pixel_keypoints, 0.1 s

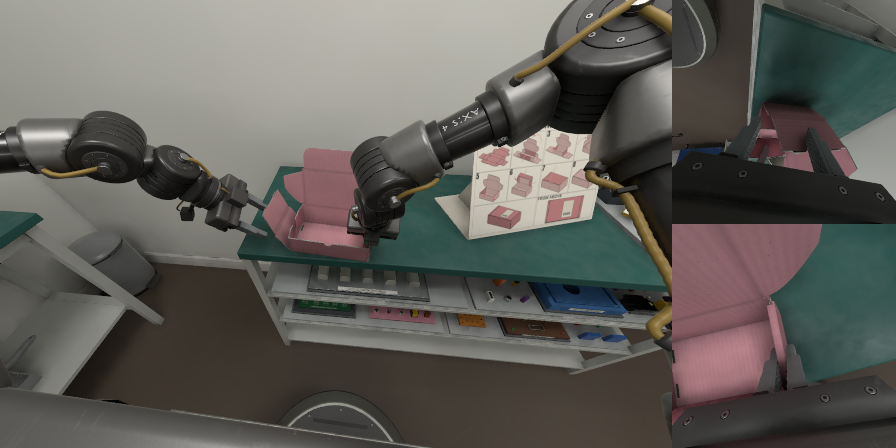R 89 33 587, 7 33 94, 99 12 -12, 8. L -179 -8 550, 56 39 73, -1 -88 48, 61. Base. Head 6 46. Camera 485, 0 -70 -71

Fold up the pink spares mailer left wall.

R536495507528518504536519506 L394463447439471473434525469 B500500500
